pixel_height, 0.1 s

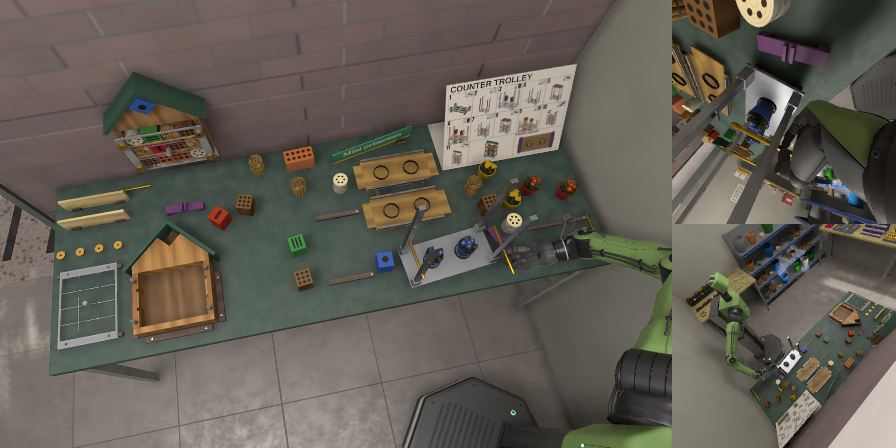R 470 1230 417, -97 -22 -10, -21 98 -4, 0, tips 18 36 106, 19 54 108, 7 43 71, -10 35 64. Base. Camera 1381, -1 92 38, 100 1 0

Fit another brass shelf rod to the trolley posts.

R502254151500500500501t500497500i500503500m500500500r500500500 B500500500
